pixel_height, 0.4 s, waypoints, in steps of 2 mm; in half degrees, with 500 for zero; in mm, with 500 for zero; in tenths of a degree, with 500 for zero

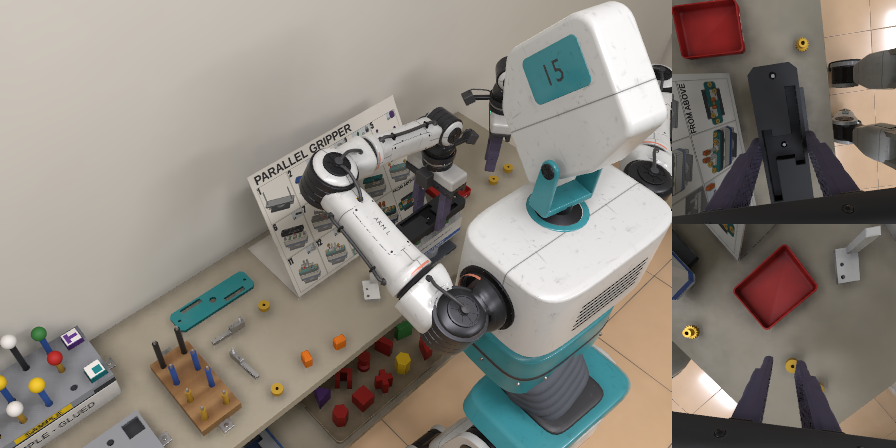R 380 1128 1236, 0 100 0, 15 0 99, 30. L 204 1097 1022, 0 100 1, 66 1 -75, 56. Base. Camera 2070, 0 74 67, 100 0 0

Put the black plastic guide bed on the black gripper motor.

R489160471 L427220477500500500490 B500500500
